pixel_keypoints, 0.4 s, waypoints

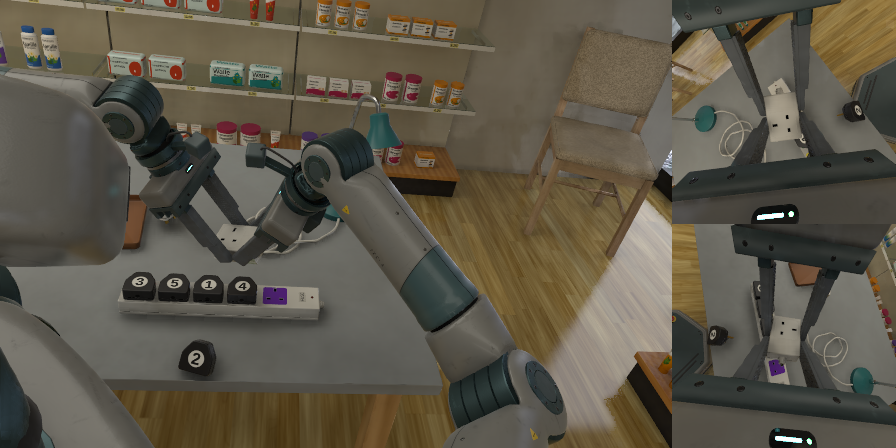R -136 29 837, -53 41 74, 31 -73 62, 54. L -168 26 850, 40 68 61, -31 73 -61, 54. Camera 691, 13 -80 -59

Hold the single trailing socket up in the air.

R449477500406549504422504496 L354441500383556492409490508
